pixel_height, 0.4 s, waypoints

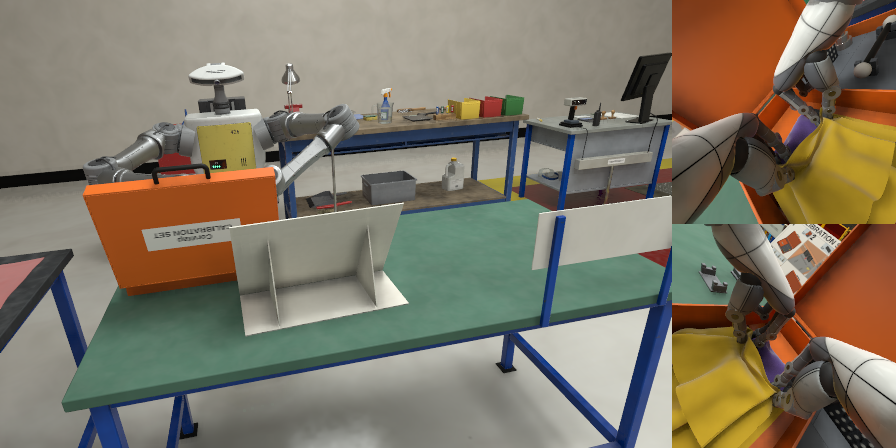R -375 597 1256, 0 100 0, 63 0 -77, 0, tips 17 41 135, 30 54 136, 7 57 137, -11 46 61. L -270 596 1279, 0 100 0, 25 0 97, 0, tips 17 -44 133, 26 -61 136, 5 -58 136, -11 -47 60. Base. Camera 630, -2 38 93, 100 5 0

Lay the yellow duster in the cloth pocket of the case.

R226253034500500500527t498486500i496519501m500517499r500498510 L260248035500500500534t496521500i500483499m502481499r500503509 B500500500
